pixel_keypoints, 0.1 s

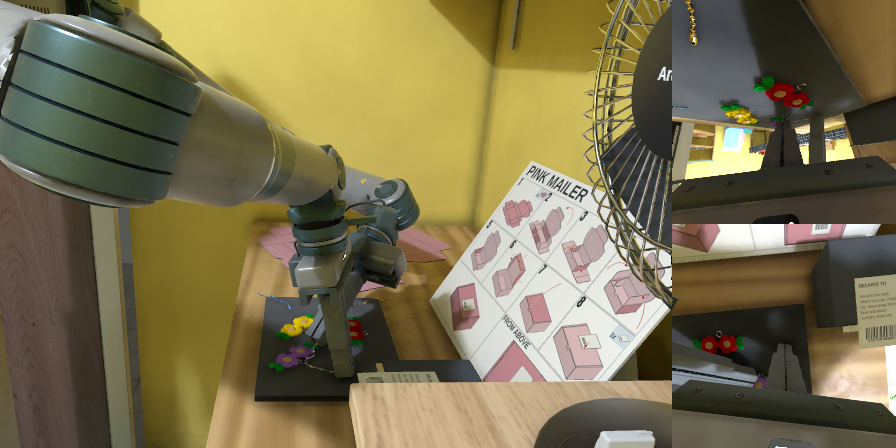R 10 188 720, 16 95 26, -17 29 -94, 1. L -26 158 776, -48 74 -48, 83 20 -52, 2. Base. Camera 416, 5 -95 -30

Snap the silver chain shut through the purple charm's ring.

R497587496513709485508718492 L519567500486667502476661499 B500500500
